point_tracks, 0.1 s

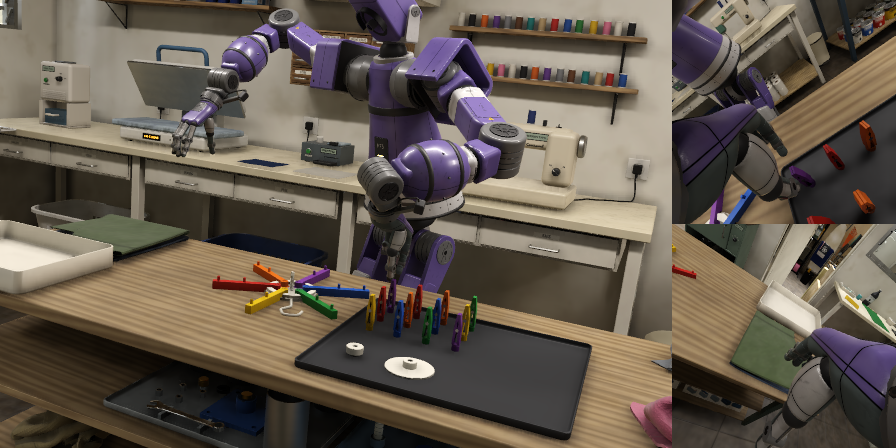R -383 -201 1968, -9 97 22, -56 13 -82, 96, tips 15 -12 123, 21 106 124, 4 106 125, -13 107 122. L 120 95 1445, -9 97 22, -41 16 -90, 20, tips 15 -22 125, 15 -71 126, 7 -43 74, -10 -40 66. Base. Camera 489, 9 -97 -22
0: (198.6, 106.6, 1.941)
1: (211.2, 149.4, 2.015)
2: (181.1, 151.4, 1.920)
3: (0.015, -0.012, 0.123)
4: (0.021, 0.106, 0.124)
5: (0.004, 0.106, 0.125)
6: (-0.013, 0.107, 0.122)
10: (400.8, 212.0, 1.419)
11: (390.8, 271.9, 1.427)
12: (397.4, 267.5, 1.464)
13: (0.015, -0.022, 0.125)
14: (0.015, -0.071, 0.126)
15: (0.007, -0.043, 0.074)
16: (-0.010, -0.040, 0.066)
base: (0.000, 0.000, 0.000)

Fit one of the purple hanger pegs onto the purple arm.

0: (198.8, 106.7, 1.941)
1: (211.2, 149.4, 2.015)
2: (181.2, 151.5, 1.920)
10: (399.3, 220.4, 1.425)
11: (390.3, 279.5, 1.437)
12: (395.3, 276.2, 1.464)
13: (0.015, -0.029, 0.125)
14: (0.015, -0.065, 0.126)
15: (0.006, -0.043, 0.074)
16: (-0.010, -0.040, 0.067)
